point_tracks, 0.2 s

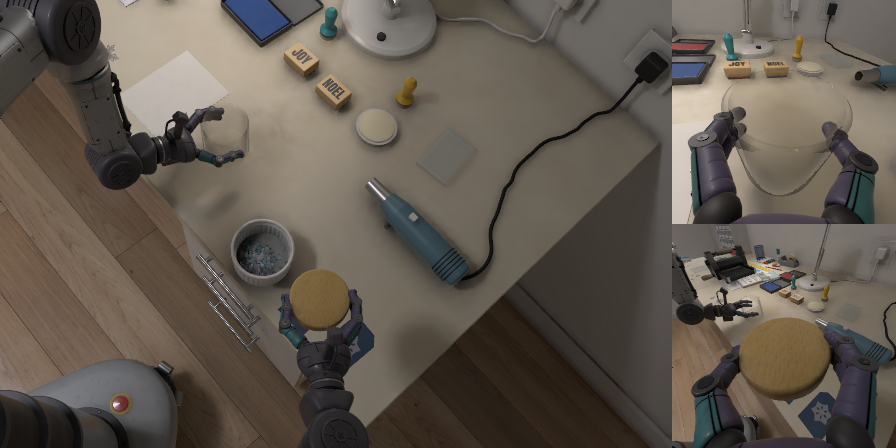R -18 88 726, -8 -75 66, 99 0 13, 63, tips 0 -37 96, 8 37 97, -8 37 97. L -163 -134 956, 81 -28 52, 47 84 -27, 62, tips 0 37 96, 8 -36 97, -8 -36 97. Camera 902, 12 -37 -92
0: (326.2, 399.4, 0.647)
1: (282.2, 301.4, 0.721)
2: (354.7, 300.6, 0.731)
3: (0.000, -0.037, 0.096)
4: (0.008, 0.037, 0.097)
5: (-0.008, 0.037, 0.097)
10: (148.9, 151.0, 0.894)
11: (237.6, 155.6, 0.945)
12: (214.5, 111.5, 0.967)
13: (0.000, 0.037, 0.096)
14: (0.008, -0.036, 0.097)
15: (-0.008, -0.036, 0.097)

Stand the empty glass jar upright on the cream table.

0: (326.0, 399.5, 0.647)
1: (288.5, 301.3, 0.721)
2: (348.1, 300.7, 0.730)
3: (0.000, -0.003, 0.089)
4: (0.008, 0.009, 0.093)
5: (-0.008, 0.008, 0.093)
10: (149.7, 155.0, 0.903)
11: (235.4, 155.2, 0.956)
12: (216.6, 119.4, 0.975)
13: (0.000, 0.001, 0.087)
14: (0.008, -0.006, 0.092)
15: (-0.008, -0.007, 0.092)
